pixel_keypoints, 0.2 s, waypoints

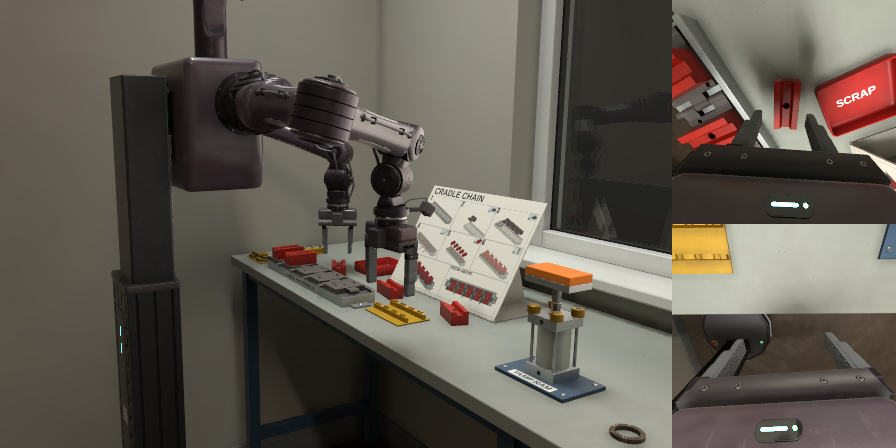R 107 117 1256, -1 99 17, 55 15 -82, 110. L 5 74 1869, -1 99 17, 100 1 -3, 60. Base. Camera 471, 0 -98 -17

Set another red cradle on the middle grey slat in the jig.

R554498500 L502483502515543503488542502
